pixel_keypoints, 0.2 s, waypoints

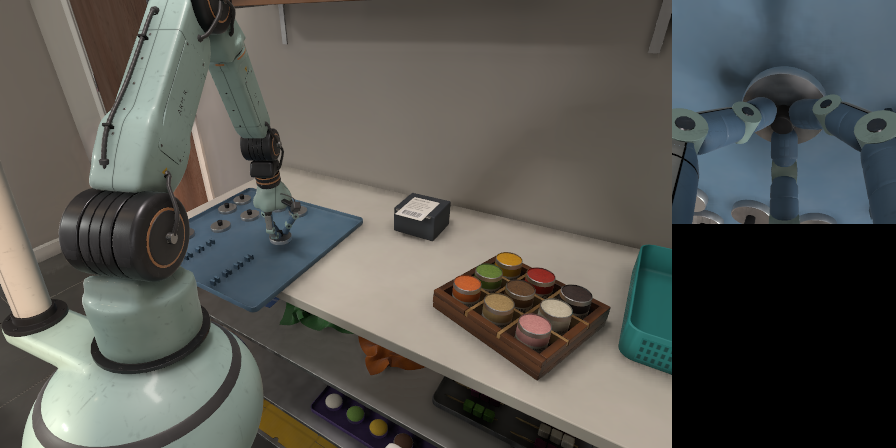R -149 20 1096, 9 80 60, -95 24 -18, 10, tips 0 -14 145, 11 6 144, -11 7 145. Base. Camera 605, -6 -87 -49

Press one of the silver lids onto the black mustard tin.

R445432471456490472448493474t500510496i489494494m512492493 B500500500
